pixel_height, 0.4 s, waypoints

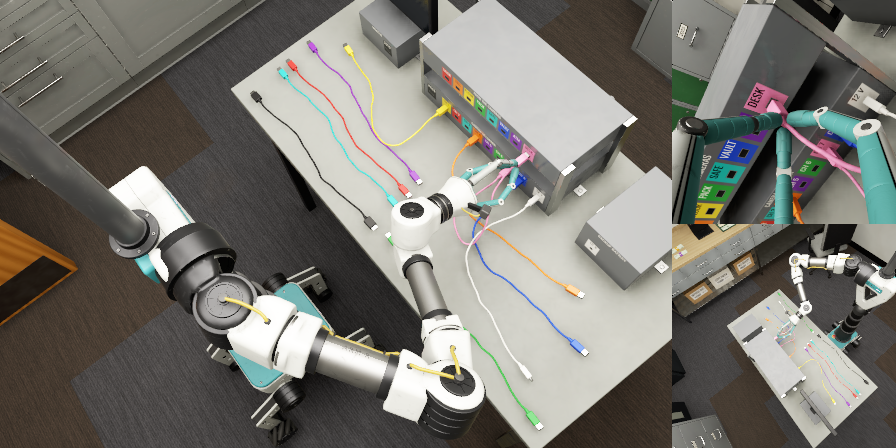R 187 1256 613, 75 36 55, -29 93 -21, 6, tips 0 -9 198, 8 5 200, -8 5 199. Base. Camera 1428, -14 92 37, 99 15 0

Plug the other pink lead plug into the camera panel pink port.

R518160180500499500494t500507498i488493494m511493495 B500500500
